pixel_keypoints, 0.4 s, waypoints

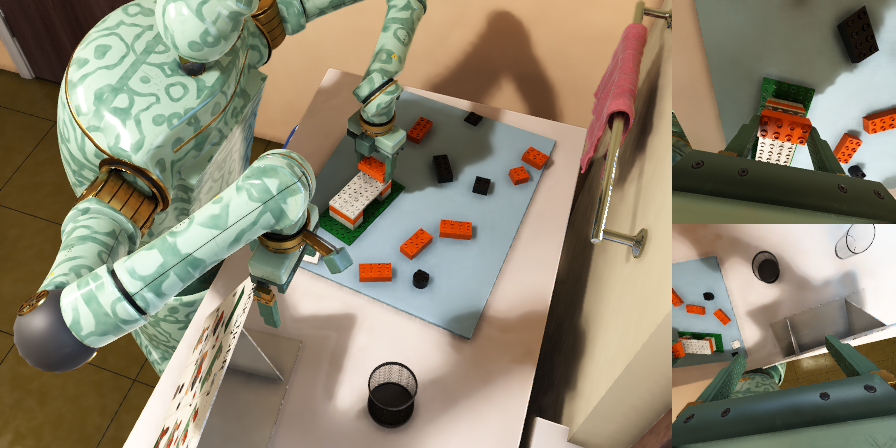R -62 81 945, 2 58 82, -38 76 -53, 110. L 80 -119 1415, 2 58 82, 77 51 -38, 62. Base. Camera 1868, -2 -58 -82

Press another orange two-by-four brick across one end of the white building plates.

R447512500 L538357505552428507524404504 B500500500
